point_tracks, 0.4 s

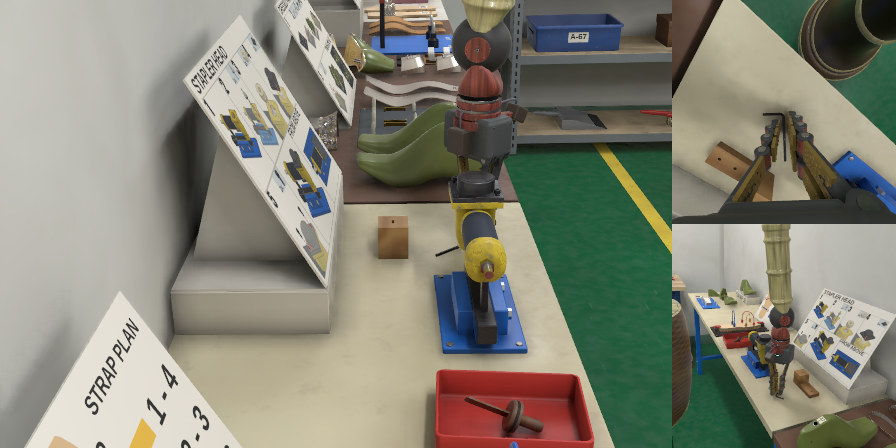R 206 7 1341, 2 92 39, 63 29 -72, 12. Base. Camera 1355, -3 -92 -39
0: (475.5, 151.4, 1.295)
1: (464.1, 224.2, 1.353)
2: (480.0, 230.6, 1.330)
base: (0.000, 0.000, 0.000)

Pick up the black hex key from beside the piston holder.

0: (476.3, 155.4, 1.297)
1: (464.9, 227.9, 1.355)
2: (480.9, 234.3, 1.332)
